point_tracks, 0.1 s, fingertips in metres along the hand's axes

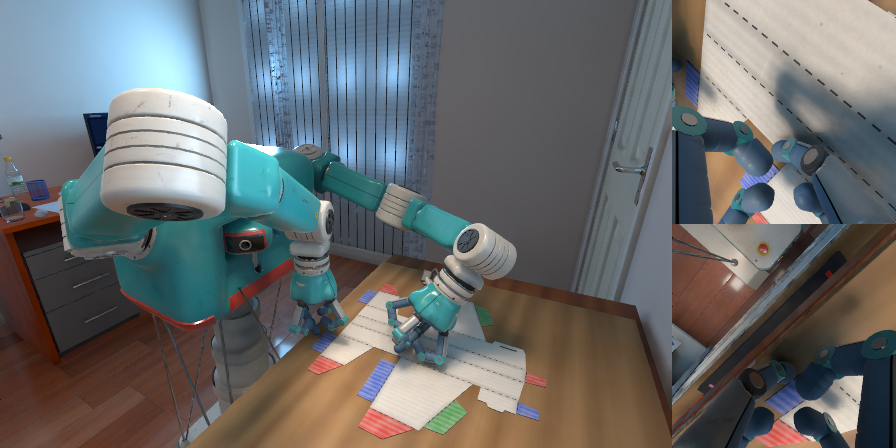R -37 195 637, 3 94 34, 85 15 -50, 4, tips 0 2 122, 19 0 91, 0 19 91, -19 0 91. L 109 210 589, -56 79 27, 60 16 79, 2, tips 0 -4 120, 19 0 91, 0 -19 91, -19 0 91. Base. Camera 1220, -3 -94 -34
0: (311.6, 270.4, 0.596)
1: (309.9, 326.4, 0.643)
2: (320.6, 330.4, 0.631)
3 thumb: (0.000, 0.002, 0.122)
4 index: (0.019, 0.000, 0.091)
5 middle: (0.000, 0.019, 0.091)
6 ring: (-0.019, 0.000, 0.091)
10: (444.1, 294.8, 0.557)
11: (401.8, 345.4, 0.597)
12: (396.0, 347.0, 0.580)
13 thumb: (0.000, -0.004, 0.120)
14 index: (0.019, 0.000, 0.091)
15 middle: (0.000, -0.019, 0.091)
16 ring: (-0.019, 0.000, 0.091)
base: (0.000, 0.000, 0.000)

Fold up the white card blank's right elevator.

0: (312.5, 272.0, 0.596)
1: (310.2, 327.6, 0.644)
2: (322.0, 332.1, 0.630)
3 thumb: (0.000, 0.000, 0.124)
4 index: (0.020, 0.000, 0.091)
5 middle: (0.000, 0.020, 0.091)
6 ring: (-0.020, 0.000, 0.091)
10: (444.0, 297.3, 0.557)
11: (402.4, 347.6, 0.599)
12: (395.3, 349.6, 0.578)
13 thumb: (0.000, 0.001, 0.124)
